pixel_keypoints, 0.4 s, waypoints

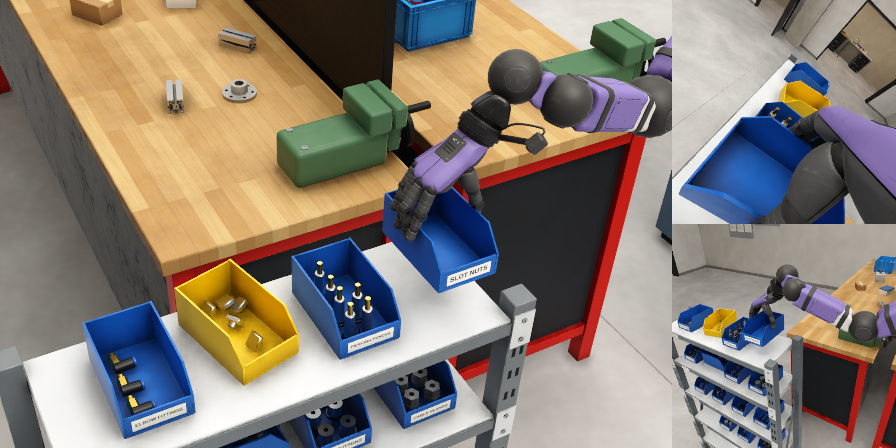R 155 -2 1422, 0 80 59, -89 27 -36, 93, tips 15 -10 122, 22 105 119, 4 100 123, -12 104 119, -28 103 97. Base. Camera 2246, 2 -78 -62

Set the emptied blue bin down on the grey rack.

R607446526631529523574558527t498530500i499472505m501487501r500493502l500500500 B500500500
